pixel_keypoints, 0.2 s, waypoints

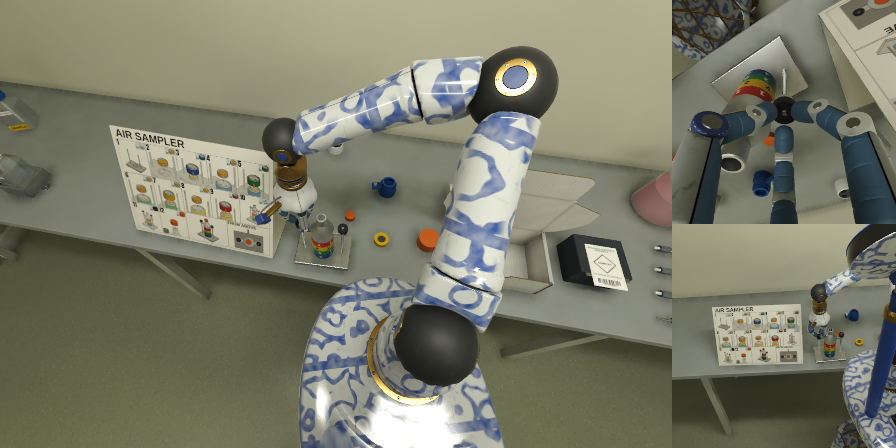R -85 -11 717, 0 50 86, -35 -81 47, 15, tips 0 -16 146, 14 8 147, -13 8 147. Base. Head -6 60. Camera 782, 0 -50 -87

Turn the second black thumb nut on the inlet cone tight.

R458448504468498509459488499t500500500i500501500m500500500 B500500500
